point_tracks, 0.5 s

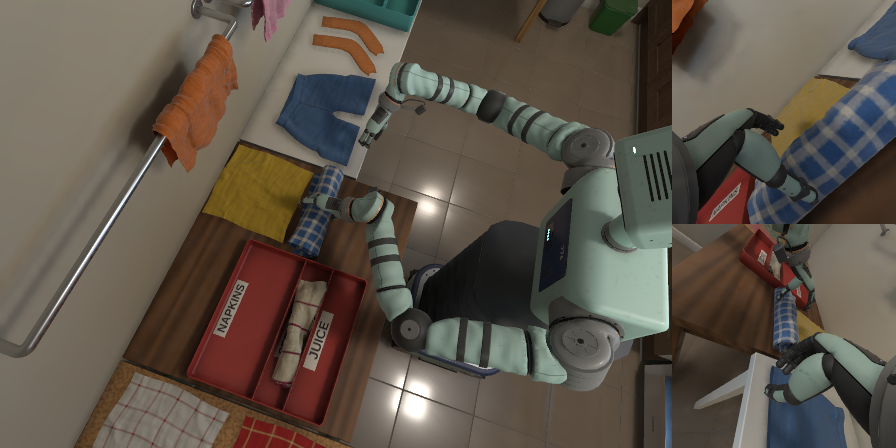R 106 -246 1109, -8 37 92, -72 62 -31, 25, tips 13 20 104, 18 58 105, 3 58 105. L -50 -39 1045, -36 26 90, 88 42 24, 81, tips 13 11 103, 18 -89 104, 3 -90 105. Base. Camera 1024, 8 -37 -92
0: (378.5, 114.0, 0.998)
1: (376.0, 135.7, 1.116)
2: (365.4, 144.1, 1.102)
3: (0.013, 0.020, 0.104)
4: (0.018, 0.058, 0.105)
5: (0.003, 0.058, 0.105)
10: (332.5, 195.2, 0.937)
11: (333.1, 216.6, 1.056)
12: (301.0, 201.3, 1.033)
13: (0.013, 0.011, 0.103)
14: (0.018, -0.089, 0.104)
15: (0.003, -0.090, 0.105)
base: (0.000, 0.000, 0.000)

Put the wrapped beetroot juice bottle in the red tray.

0: (378.5, 114.0, 0.998)
1: (376.0, 135.8, 1.116)
2: (365.5, 144.1, 1.102)
3: (0.013, 0.021, 0.104)
4: (0.018, 0.059, 0.105)
10: (331.8, 199.9, 0.964)
11: (332.0, 220.4, 1.083)
12: (300.8, 205.4, 1.058)
15: (0.003, -0.089, 0.105)
